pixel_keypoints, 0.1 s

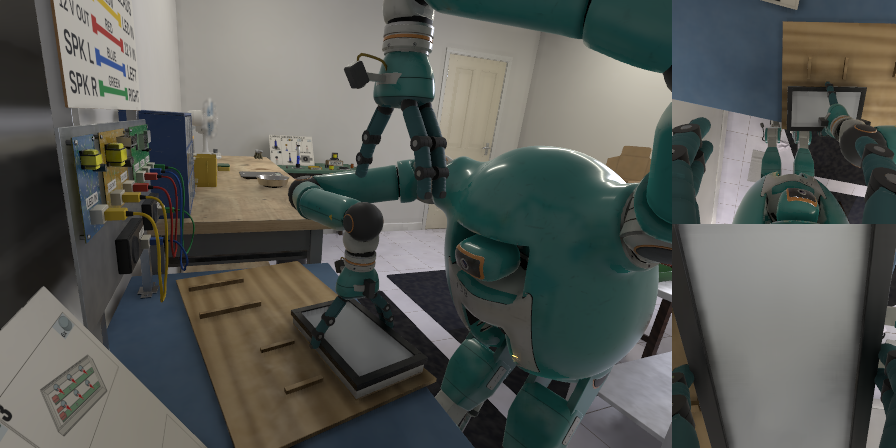R 34 219 709, -7 95 29, 86 -10 51, 126, tips 0 -86 139, 12 86 140, -12 86 139. L 75 -64 466, -7 96 28, -48 -28 83, 126, tips 0 75 145, 12 -74 147, -12 -74 147. Base. Camera 445, 7 -96 -28

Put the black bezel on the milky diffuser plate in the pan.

R521581501484676501544648501t500501500i500500500m500500500 L566282500
